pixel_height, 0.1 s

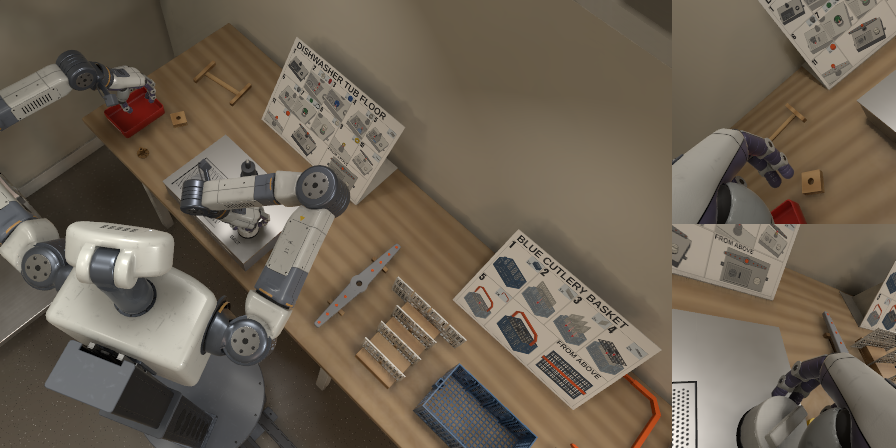R -134 1361 620, 0 100 1, 99 0 13, 49, tips 4 15 123, 27 78 125, 7 81 125, -10 43 56, -22 42 51. L -437 1260 919, 0 100 0, -74 0 -67, 46, tips 15 -16 124, 24 -78 125, 6 -77 125, -10 -40 66, -21 -39 59. Base. Camera 1478, 7 91 41, 100 -8 0

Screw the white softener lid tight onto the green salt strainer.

R246222118499502500485t519535490i495483496m499481495r500499500l500500500 L138102218500500500499t500500500i500500500m500499500r500500500l500500500 B500500500
